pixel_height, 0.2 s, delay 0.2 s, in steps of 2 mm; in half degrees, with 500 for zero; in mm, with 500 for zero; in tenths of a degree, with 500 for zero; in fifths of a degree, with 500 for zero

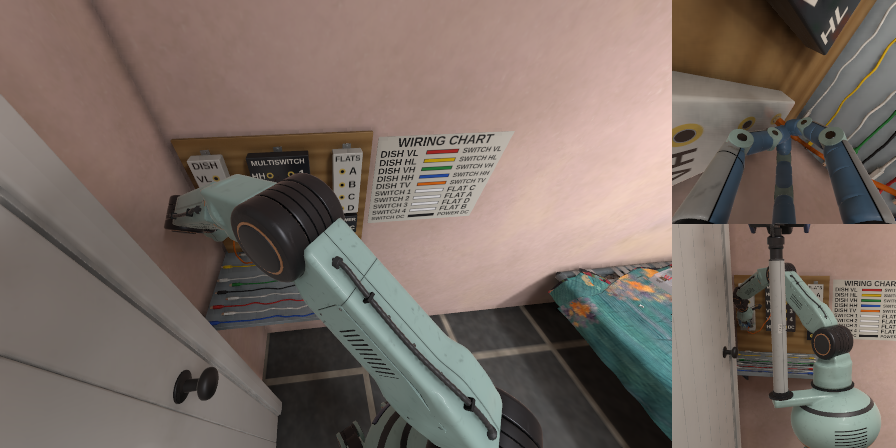R -336 518 525, -5 78 62, 7 62 -78, 0, tips 0 0 142, 9 4 146, -9 5 146. Base. Head -25 43. Camera 1544, 0 69 73, 100 0 0

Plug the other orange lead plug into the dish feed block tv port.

R233225512504500500536t500520484i466482469m534481469 B500500500
